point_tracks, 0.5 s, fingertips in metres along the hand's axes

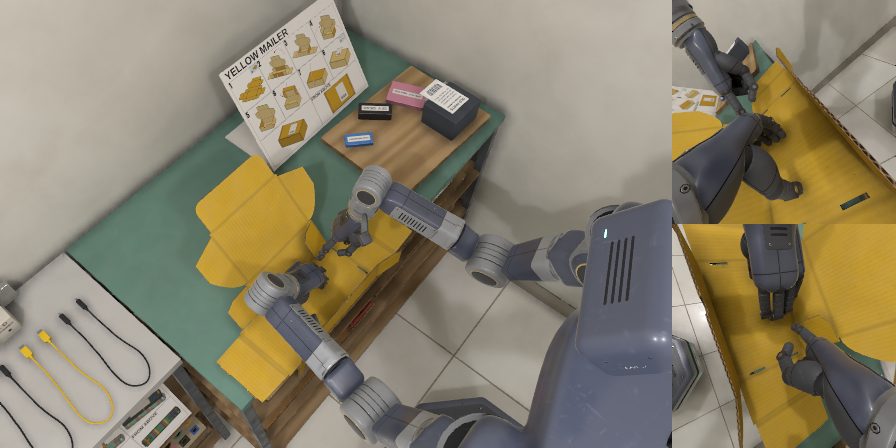R 58 58 1383, 42 51 75, -91 17 39, 0, tips 39 83 86, 38 143 96, 5 40 64, -10 38 59, -21 38 54. L -65 171 1358, -6 47 88, -65 65 -39, 72, tips 13 -2 124, 20 -89 125, 4 -89 125, -13 -90 122, -27 -91 108. Base. Camera 2039, 0 -53 -85
0: (338.4, 222.0, 1.292)
1: (362.8, 246.6, 1.379)
2: (355.2, 247.9, 1.387)
3 thumb: (0.039, 0.083, 0.086)
4 index: (0.038, 0.143, 0.096)
5 middle: (0.005, 0.040, 0.064)
6 ring: (-0.010, 0.038, 0.059)
7 little: (-0.021, 0.038, 0.054)
10: (308.3, 275.4, 1.253)
11: (294.2, 309.1, 1.340)
12: (320.1, 282.1, 1.376)
13 thumb: (0.013, -0.002, 0.124)
14 index: (0.020, -0.089, 0.125)
15 middle: (0.004, -0.089, 0.125)
16 ring: (-0.013, -0.090, 0.122)
17 little: (-0.027, -0.091, 0.108)
base: (0.000, 0.000, 0.000)

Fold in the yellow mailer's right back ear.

0: (334.7, 223.0, 1.297)
1: (359.4, 247.5, 1.384)
2: (351.8, 248.8, 1.391)
4 index: (0.014, 0.142, 0.096)
7 little: (-0.021, 0.038, 0.055)
10: (309.5, 279.0, 1.264)
11: (295.9, 312.3, 1.350)
12: (320.8, 286.8, 1.386)
13 thumb: (0.015, -0.006, 0.125)
14 index: (0.021, -0.088, 0.125)
16 ring: (-0.013, -0.091, 0.122)
17 little: (-0.027, -0.092, 0.109)
